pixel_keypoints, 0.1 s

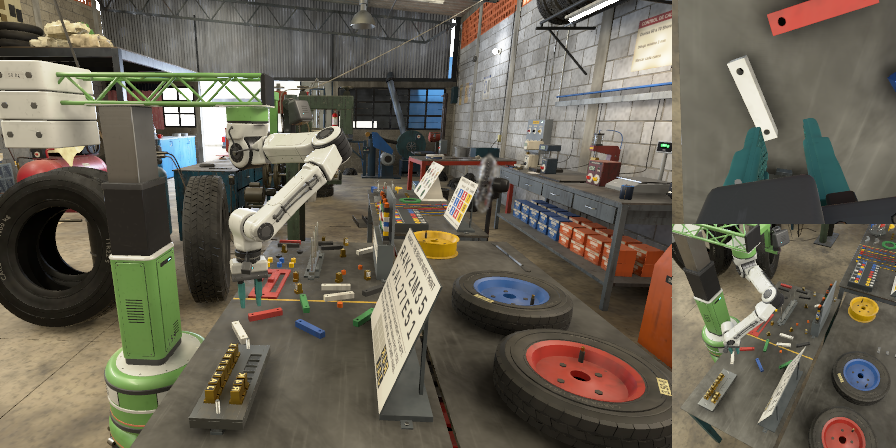R -237 215 1105, -1 97 25, 94 -8 33, 32. Base. Camera 588, 1 -97 -25

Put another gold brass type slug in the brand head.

R421544549415605545432600550 B500500500
